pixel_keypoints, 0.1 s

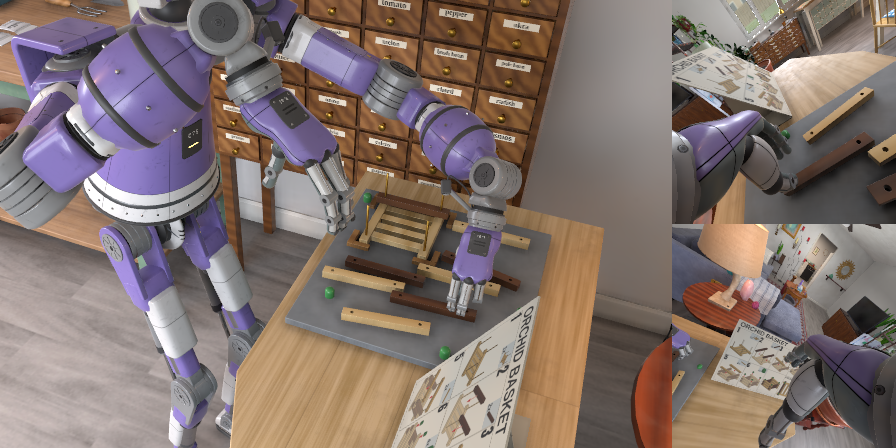R -36 -33 827, -2 78 63, 81 39 -45, 96, tips 15 -12 123, 21 106 124, 4 106 125, -13 107 122. L 221 132 1213, -3 78 63, 31 -59 75, 30, tips 15 -24 125, 24 -69 126, 7 -69 126, -10 -40 66. Base. Camera 927, 3 -78 -63

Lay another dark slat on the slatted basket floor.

R469328500 L625529504618590506613620502t500500500i500501500m500501500r500500499 B500500500
